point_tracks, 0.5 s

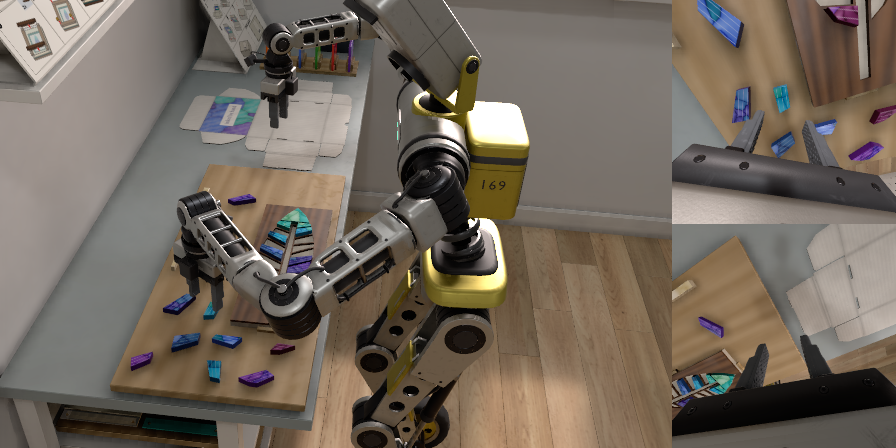R -142 -265 1888, -3 80 60, 34 -55 76, 45. L -255 143 1483, -3 80 60, 78 39 -48, 54. Base. Camera 1097, 3 -80 -60
0: (277.5, 73.0, 1.817)
1: (272.7, 123.1, 1.864)
2: (283.2, 111.4, 1.913)
10: (200.4, 248.2, 1.411)
11: (218.3, 304.3, 1.465)
12: (191.8, 287.7, 1.501)
base: (0.000, 0.000, 0.000)

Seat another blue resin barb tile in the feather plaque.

0: (277.5, 73.1, 1.816)
1: (272.7, 123.1, 1.864)
2: (283.2, 111.4, 1.913)
10: (178.5, 278.4, 1.367)
11: (203.6, 327.7, 1.437)
12: (165.1, 324.6, 1.440)
